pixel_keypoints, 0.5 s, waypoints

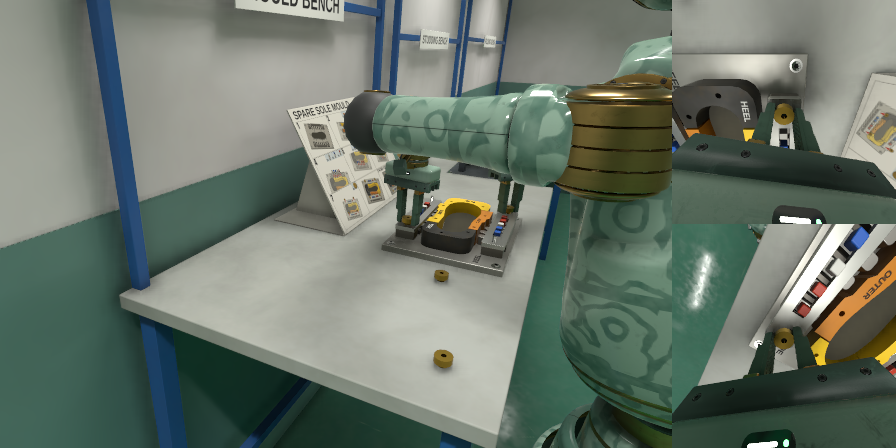R 413 -40 1080, -3 93 37, -94 10 -32, 26. L 160 -14 997, -2 93 37, -76 -25 60, 26. Base. Camera 409, 3 -93 -37

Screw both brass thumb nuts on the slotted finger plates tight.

R679400500674475487666473513 L575410500571487496571491505 B500500500
